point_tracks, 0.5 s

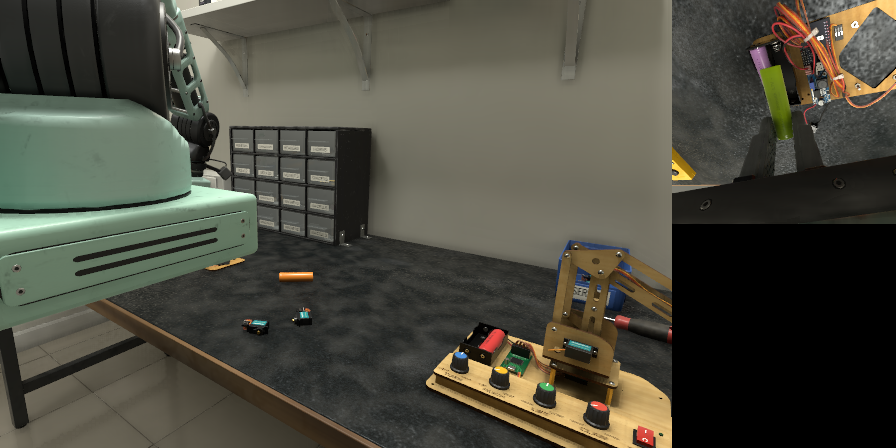R -352 4 868, -25 94 24, 76 35 -55, 17. Camera 1041, 2 -97 -22
0: (186.5, 172.8, 0.838)
1: (173.5, 221.8, 0.878)
2: (182.3, 227.6, 0.857)

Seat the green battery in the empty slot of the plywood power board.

0: (189.4, 186.7, 0.849)
1: (177.0, 236.0, 0.881)
2: (181.7, 239.3, 0.870)
